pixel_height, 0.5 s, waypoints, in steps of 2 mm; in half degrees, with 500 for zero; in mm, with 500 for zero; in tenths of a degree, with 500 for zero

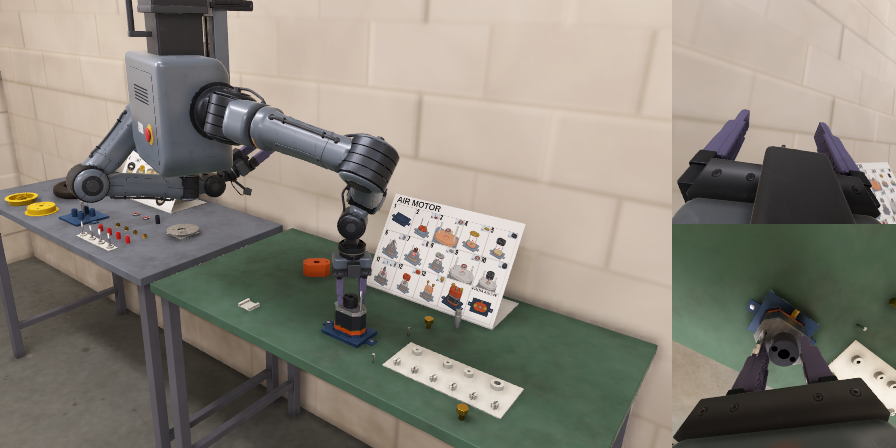R 52 684 1292, 0 100 0, 99 0 11, 46. L -223 394 1771, 73 -51 45, 52 0 -85, 94. Base. Camera 1640, 1 35 94, 100 -2 0

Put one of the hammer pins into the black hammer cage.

R350284497500501501500 L263144623500500500500 B501500500
